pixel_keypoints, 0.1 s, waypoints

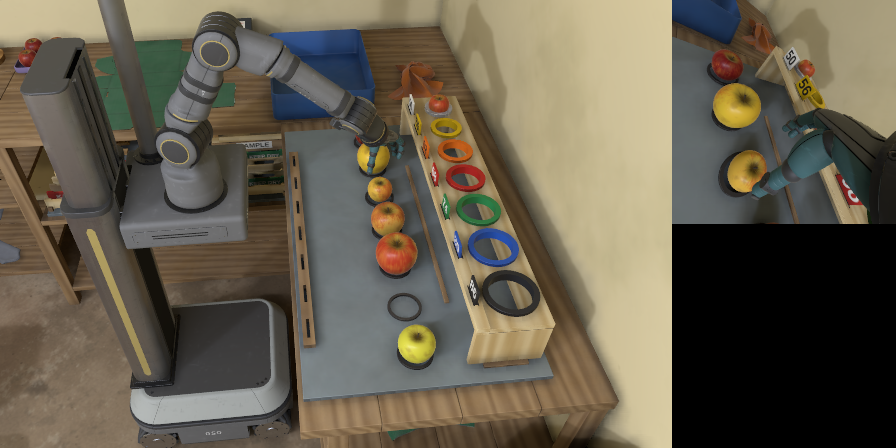R 113 -149 1444, 0 71 70, 72 -49 49, 79, tips 13 -7 104, 18 85 105, 4 85 105. Base. Camera 1028, 0 -71 -70

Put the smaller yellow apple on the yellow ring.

R545367515530441514555415513t500500500i500500500m500500500 B500500500
